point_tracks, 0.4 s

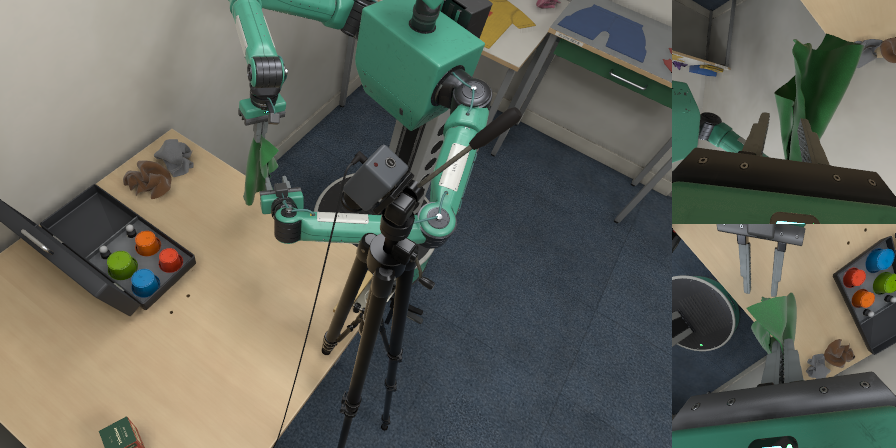R -205 -234 1385, -19 60 78, -85 30 -44, 3. L -168 -119 1460, -23 -59 77, -97 12 -21, 37. Base. Camera 1418, 11 -58 -81
0: (262.3, 100.4, 1.292)
1: (262.4, 134.6, 1.390)
2: (254.6, 136.5, 1.380)
10: (282.0, 204.7, 1.367)
11: (265.3, 181.8, 1.454)
12: (285.4, 179.8, 1.465)
base: (0.000, 0.000, 0.000)

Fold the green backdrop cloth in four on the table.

0: (262.2, 100.4, 1.292)
1: (262.7, 134.5, 1.390)
2: (254.2, 136.6, 1.379)
10: (281.7, 200.1, 1.382)
11: (265.2, 177.8, 1.468)
12: (285.1, 175.8, 1.480)
